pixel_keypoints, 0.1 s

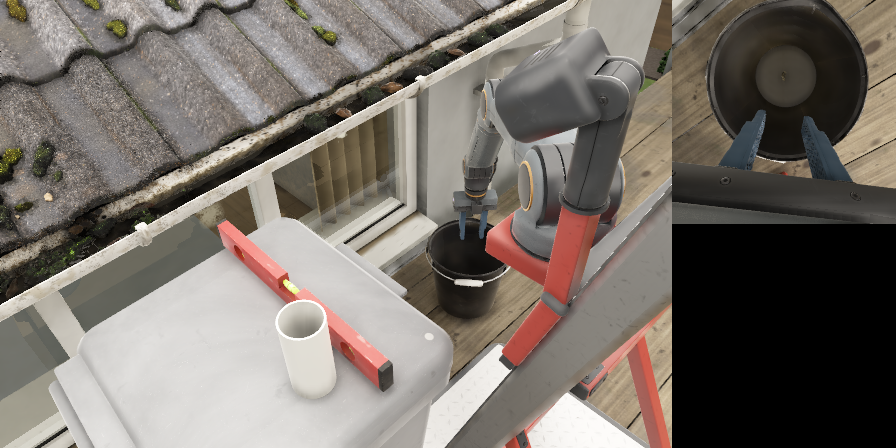R 443 33 1808, 9 75 66, 100 -5 -8, 50. Camera 1600, -10 -75 -66

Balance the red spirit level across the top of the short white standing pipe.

R635467487622511488643510488
